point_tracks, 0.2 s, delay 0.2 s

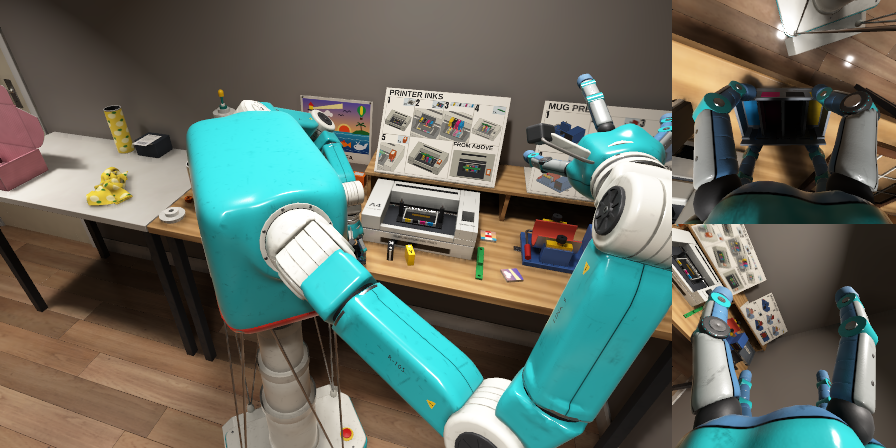R 317 -102 494, 30 -47 83, 87 -21 -44, 126, tips 0 -73 123, 72 0 123, 0 72 123, -72 0 123. L 41 88 1267, 1 81 59, -67 44 -60, 78, tips 0 47 123, 46 0 123, 0 -45 123, -44 0 123. Base. Camera 1665, -1 -81 -58
0: (622.0, 176.5, 0.395)
1: (529.4, 156.1, 0.526)
2: (668.1, 120.3, 0.462)
3: (0.000, -0.073, 0.123)
4: (0.072, 0.000, 0.123)
5: (0.000, 0.072, 0.123)
6: (-0.072, 0.000, 0.123)
10: (348.4, 219.9, 1.196)
11: (337.6, 258.8, 1.238)
12: (357.9, 243.7, 1.296)
13: (0.000, 0.047, 0.123)
14: (0.046, 0.000, 0.123)
15: (0.000, -0.045, 0.123)
16: (-0.044, 0.000, 0.123)
base: (0.000, 0.000, 0.000)

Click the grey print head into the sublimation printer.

0: (622.1, 176.7, 0.395)
1: (529.4, 156.2, 0.526)
2: (668.2, 120.2, 0.462)
10: (350.6, 198.8, 1.161)
11: (343.1, 238.6, 1.208)
12: (361.2, 225.8, 1.254)
13: (0.000, 0.008, 0.109)
14: (-0.011, 0.000, 0.091)
15: (0.000, 0.011, 0.091)
16: (0.010, 0.000, 0.092)
